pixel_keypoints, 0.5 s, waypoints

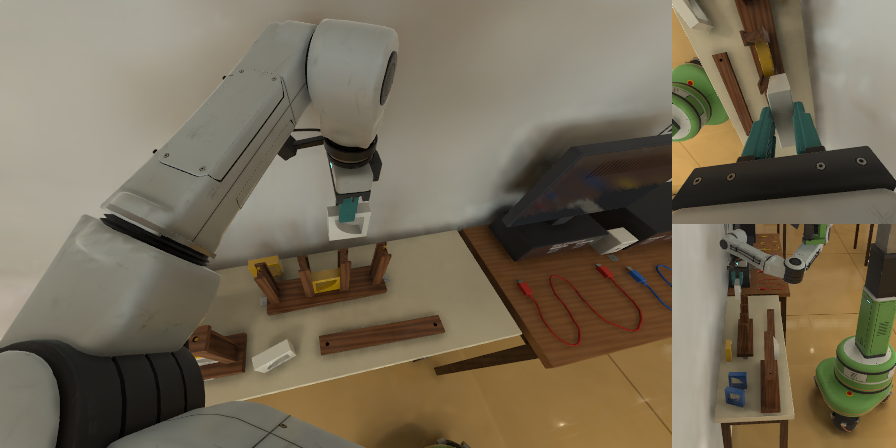R 17 -29 413, -1 56 83, -15 -82 55, 26. Base. Head -20 53. Camera 627, 0 -60 -80

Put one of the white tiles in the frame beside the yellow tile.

R539434540530508548528495513 B500500500
